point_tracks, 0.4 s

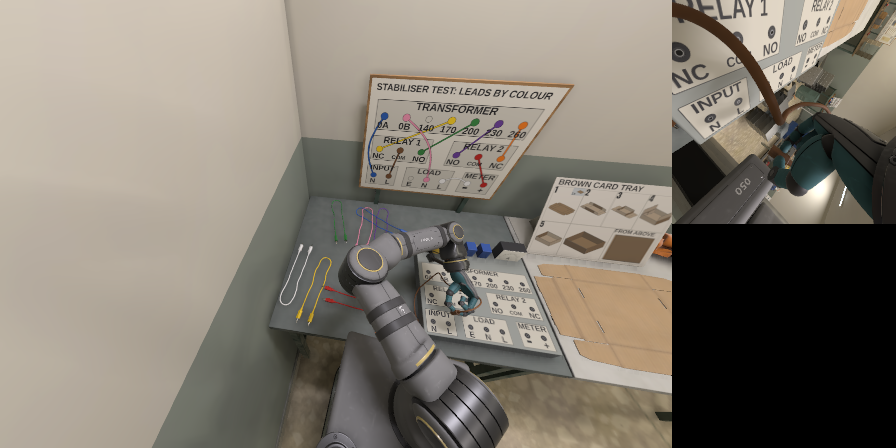R 322 243 600, -46 87 -19, 89 46 -7, 2, tips 15 28 91, 15 47 92, 5 38 53. Base. Camera 764, 0 -64 -77
0: (470.8, 272.9, 0.623)
1: (451.3, 311.5, 0.601)
2: (458.9, 315.5, 0.600)
3: (0.015, 0.028, 0.091)
4: (0.015, 0.047, 0.092)
5: (0.005, 0.038, 0.053)
base: (0.000, 0.000, 0.000)

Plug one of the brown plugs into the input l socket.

0: (468.4, 282.0, 0.641)
1: (449.9, 319.9, 0.639)
2: (457.3, 323.2, 0.634)
3: (0.015, 0.035, 0.088)
4: (0.017, 0.039, 0.088)
5: (0.005, 0.037, 0.053)
